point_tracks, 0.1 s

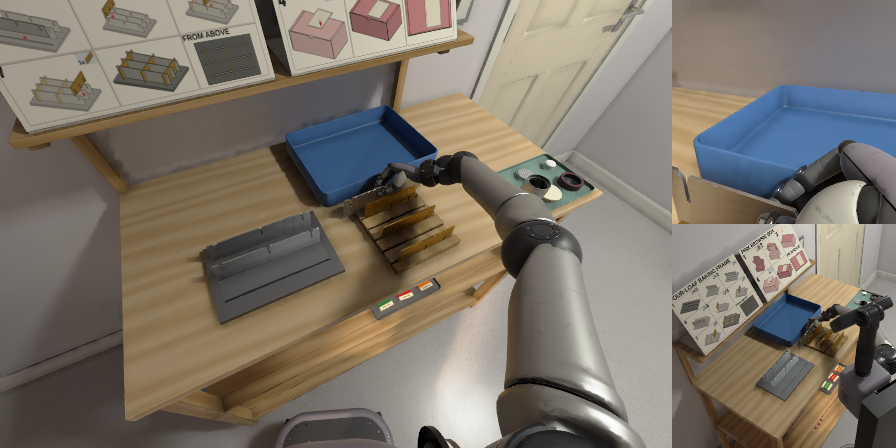R 107 -83 731, -69 65 31, -46 -73 51, 0, tips 13 34 103, 16 44 105, 3 44 105, -11 43 103. Base. Head -4 53. Camera 587, 0 -60 -80
0: (413.8, 155.7, 0.693)
1: (379.2, 192.7, 0.726)
2: (375.0, 187.4, 0.736)
3: (0.013, 0.034, 0.103)
4: (0.016, 0.044, 0.105)
5: (0.003, 0.044, 0.105)
6: (-0.011, 0.043, 0.103)
base: (0.000, 0.000, 0.000)
head: (-0.067, 0.920)

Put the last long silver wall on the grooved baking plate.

0: (416.0, 154.4, 0.684)
1: (379.9, 190.9, 0.720)
2: (375.6, 185.1, 0.729)
3: (0.016, 0.058, 0.090)
4: (0.017, 0.030, 0.098)
5: (0.004, 0.037, 0.101)
6: (-0.010, 0.037, 0.100)
